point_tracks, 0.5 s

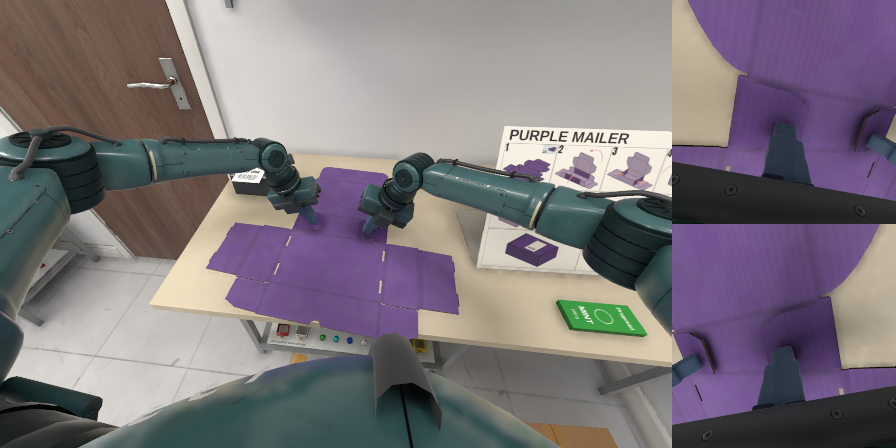R 80 9 656, -31 50 81, 92 38 11, 0. L -62 -12 677, 36 59 72, 92 -10 -37, 0. Base. Head 11 46. Camera 503, 0 -69 -72
0: (390.4, 199.1, 0.558)
1: (363.6, 225.3, 0.655)
2: (371.0, 228.4, 0.657)
10: (288.1, 185.4, 0.591)
11: (314.3, 217.8, 0.674)
12: (307.4, 218.6, 0.681)
base: (0.000, 0.000, 0.000)
head: (0.187, 0.803)

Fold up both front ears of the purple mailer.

0: (424.7, 187.0, 0.519)
1: (390.9, 216.9, 0.615)
2: (398.7, 220.2, 0.617)
10: (258.8, 167.2, 0.567)
11: (289.5, 203.1, 0.650)
12: (282.6, 204.1, 0.657)
head: (0.186, 0.800)
